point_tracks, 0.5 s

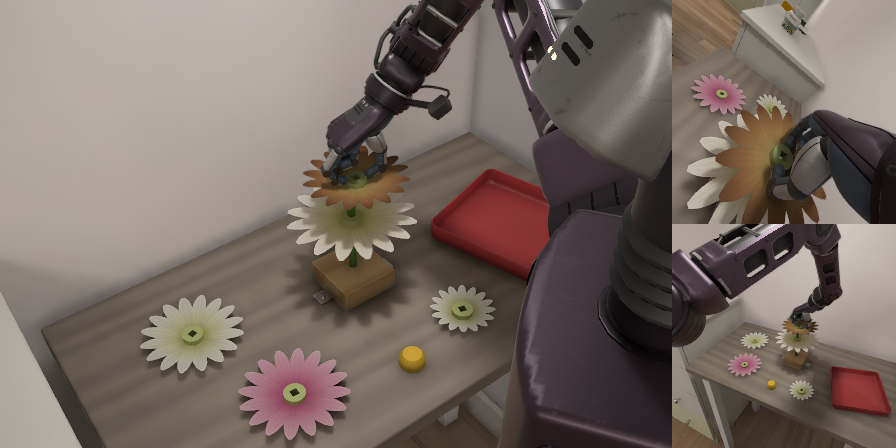R 27 -58 1053, 4 77 64, -94 25 -24, 15, tips 14 20 91, 14 58 91, 5 37 56, -8 35 50, -18 34 45. Base. Camera 819, -4 -77 -64
0: (352.3, 104.2, 0.976)
1: (366.6, 177.3, 1.057)
2: (342.7, 183.5, 1.049)
3: (0.014, 0.020, 0.091)
4: (0.014, 0.058, 0.091)
5: (0.005, 0.037, 0.056)
6: (-0.008, 0.035, 0.050)
7: (-0.018, 0.034, 0.045)
base: (0.000, 0.000, 0.000)

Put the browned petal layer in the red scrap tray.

0: (421.6, 90.2, 1.010)
1: (429.8, 165.0, 1.086)
2: (407.6, 165.4, 1.087)
3: (0.014, 0.021, 0.090)
4: (0.015, 0.054, 0.090)
5: (0.005, 0.037, 0.057)
6: (-0.009, 0.035, 0.050)
7: (-0.018, 0.034, 0.046)
